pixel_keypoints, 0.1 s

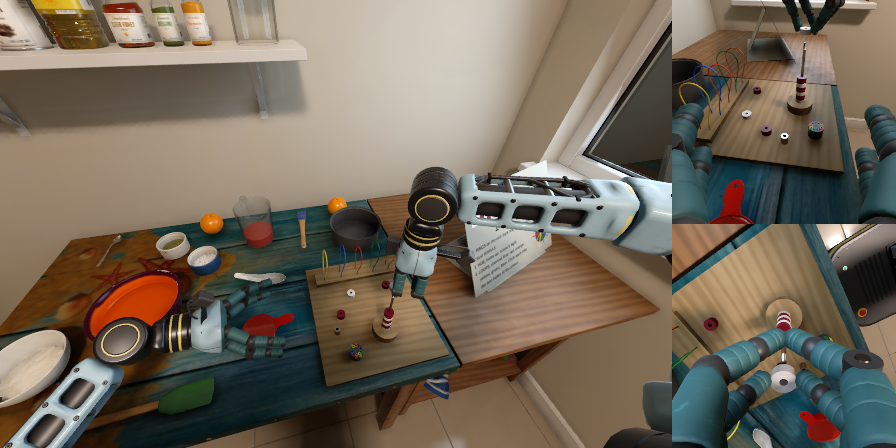R 142 128 509, 0 76 65, -28 62 -73, 0, tips 19 -6 131, 19 8 131, -19 17 131, -19 -18 131. L -128 179 489, 90 -3 44, 36 60 -71, 112, tips 19 66 131, 19 -66 131, -19 -66 131, -19 66 131. Base. Camera 1389, 0 -76 -65

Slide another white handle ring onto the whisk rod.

R580538523568593519567605520t500502499i500497499m500496498r500504499 L365654501m500500500r500500500 B500500500
